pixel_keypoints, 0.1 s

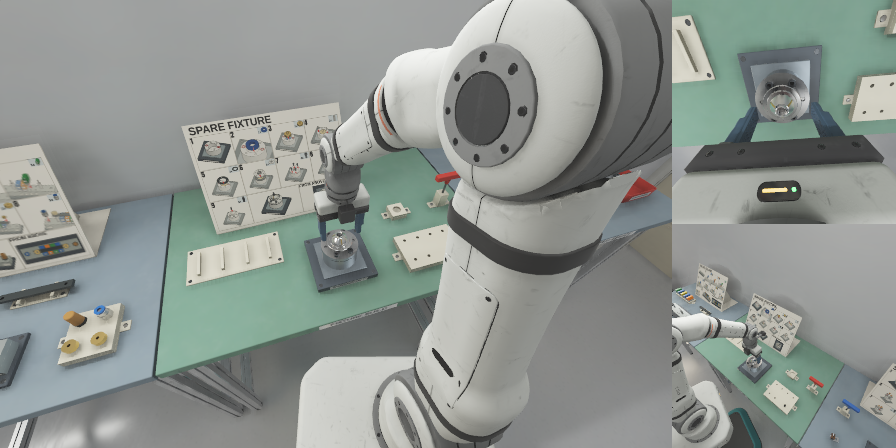R 12 17 668, 0 65 76, 96 -22 19, 76. Camera 1489, 0 -65 -76

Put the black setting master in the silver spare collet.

R521440470499505474536491475
